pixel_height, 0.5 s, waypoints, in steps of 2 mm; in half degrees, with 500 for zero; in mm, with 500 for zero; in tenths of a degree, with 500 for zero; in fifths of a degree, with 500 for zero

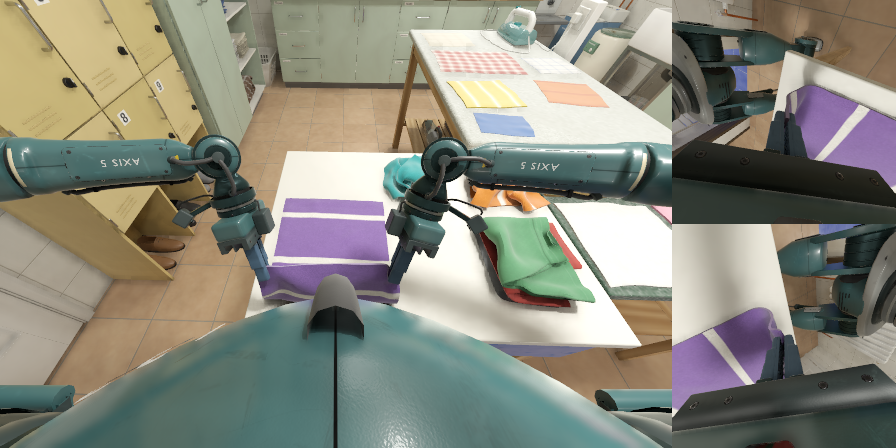R 105 402 203, -26 84 -47, -2 -49 -87, 4. L -131 404 208, 22 85 -48, 4 48 88, 3. Base. Head 0 52. Camera 1332, 0 78 62, 100 0 0

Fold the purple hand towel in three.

R389260455486500499496 L269253454486502502497 B499499500
